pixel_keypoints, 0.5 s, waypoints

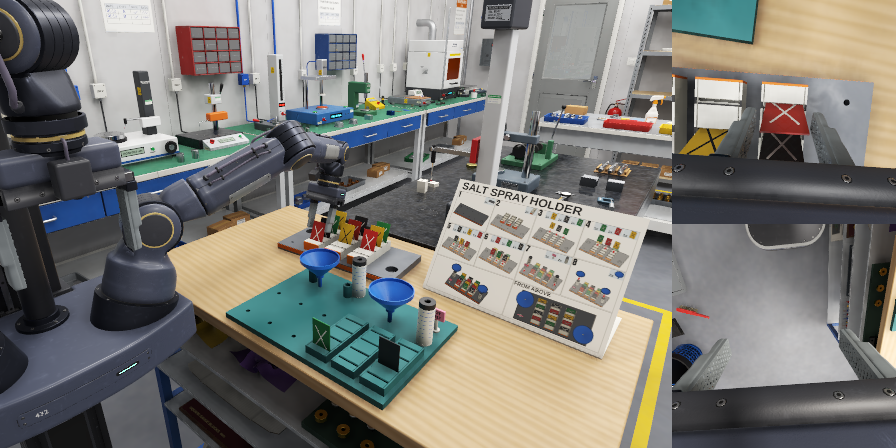R -282 35 482, -1 92 39, 65 -29 70, 110. L -50 5 1306, -21 97 10, -81 -23 54, 55. Base. Camera 601, 0 -92 -39

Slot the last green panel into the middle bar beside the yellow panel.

R218385500176579501301518500 L495413467477471470496479468 B500500500
